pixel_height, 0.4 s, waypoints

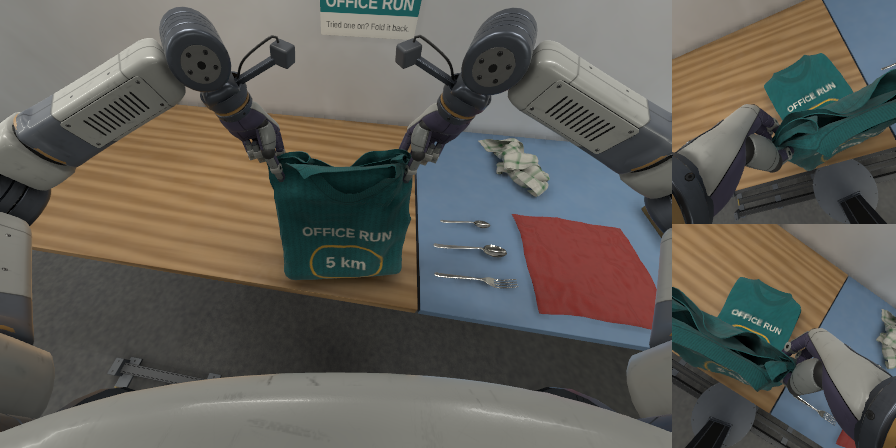R 129 337 358, -27 87 -41, 3 44 90, 0, tips 10 43 121, 26 52 124, 7 45 63, -10 43 56, -22 42 51. L -107 338 365, 24 87 -43, -3 -44 -90, 0, tips 16 -40 123, 18 -58 124, 7 -45 62, -10 -43 56, -22 -42 51. Base. Head 0 54. Camera 610, 0 81 59, 100 0 0

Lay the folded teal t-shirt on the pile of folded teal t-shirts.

R387169174497497500500t507515494i494485492r499500501l501500500 L292170172497496500500t501482493i501519491m500501500r500500500l501501501 B500500500
